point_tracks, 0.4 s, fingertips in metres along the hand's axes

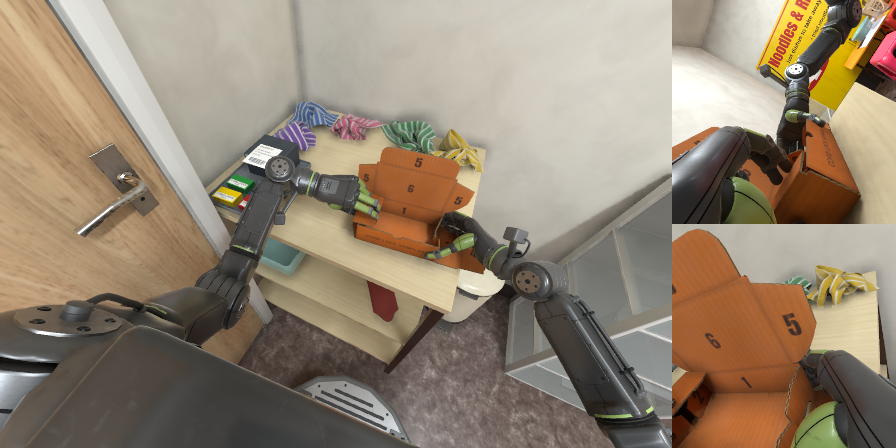R 234 24 623, -80 6 60, 37 -73 57, 96, tips 12 -14 121, 20 114 119, 5 110 124, -11 111 120, -25 103 103. L 71 -27 637, 68 38 63, -68 -1 74, 45, tips 14 -16 124, 24 -78 125, 6 -73 124, -10 -40 65, -21 -39 58. Base. Camera 1334, 0 -63 -78
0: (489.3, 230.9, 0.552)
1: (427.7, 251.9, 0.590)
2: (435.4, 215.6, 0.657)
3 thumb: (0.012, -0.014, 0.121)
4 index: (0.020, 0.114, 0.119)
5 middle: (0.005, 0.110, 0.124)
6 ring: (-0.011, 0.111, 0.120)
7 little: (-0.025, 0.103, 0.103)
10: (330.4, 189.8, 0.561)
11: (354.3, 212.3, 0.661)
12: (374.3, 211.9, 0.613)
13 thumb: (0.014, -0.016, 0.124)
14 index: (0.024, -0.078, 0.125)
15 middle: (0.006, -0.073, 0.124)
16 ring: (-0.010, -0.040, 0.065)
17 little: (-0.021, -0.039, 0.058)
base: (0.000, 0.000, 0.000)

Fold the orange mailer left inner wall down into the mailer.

0: (488.5, 232.1, 0.555)
1: (427.3, 253.0, 0.592)
2: (434.9, 217.1, 0.660)
3 thumb: (0.007, -0.002, 0.123)
4 index: (0.020, 0.106, 0.122)
5 middle: (0.004, 0.098, 0.126)
6 ring: (-0.011, 0.107, 0.121)
7 little: (-0.027, 0.100, 0.105)
10: (342.3, 194.3, 0.555)
11: (358.0, 215.2, 0.661)
12: (373.1, 216.6, 0.636)
13 thumb: (0.016, -0.027, 0.124)
14 index: (0.023, -0.071, 0.125)
15 middle: (0.006, -0.072, 0.124)
16 ring: (-0.010, -0.041, 0.061)
17 little: (-0.022, -0.040, 0.055)
